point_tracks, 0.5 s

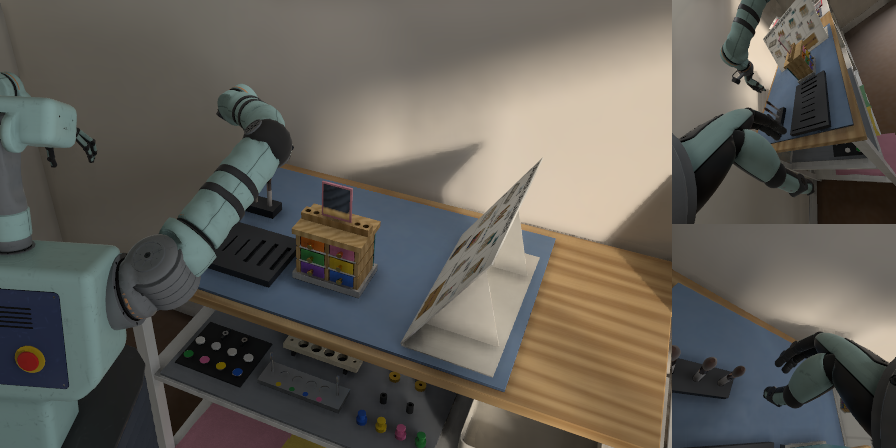R -148 -154 1673, -2 83 56, 78 -34 52, 29, tips 13 18 104, 20 59 105, 5 60 105. L -586 -142 1540, 7 81 59, -98 16 -11, 69, tips 12 1 105, 18 -80 105, 3 -80 105. Base. Camera 1799, 2 -82 -58
0: (271.9, 113.8, 1.606)
1: (265.1, 162.2, 1.661)
2: (281.9, 156.3, 1.686)
3: (0.013, 0.018, 0.104)
4: (0.020, 0.059, 0.105)
5: (0.005, 0.060, 0.105)
10: (54.8, 110.4, 1.470)
11: (51.0, 162.2, 1.536)
12: (91.7, 156.0, 1.545)
13: (0.012, 0.001, 0.105)
14: (0.018, -0.080, 0.105)
15: (0.003, -0.080, 0.105)
base: (0.000, 0.000, 0.000)

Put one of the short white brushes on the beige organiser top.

0: (265.5, 121.2, 1.644)
1: (259.2, 167.8, 1.701)
2: (275.1, 162.7, 1.723)
3: (0.013, 0.020, 0.105)
5: (0.005, 0.059, 0.106)
10: (54.6, 110.4, 1.469)
11: (50.9, 162.2, 1.535)
12: (91.6, 156.0, 1.545)
15: (0.004, -0.080, 0.105)
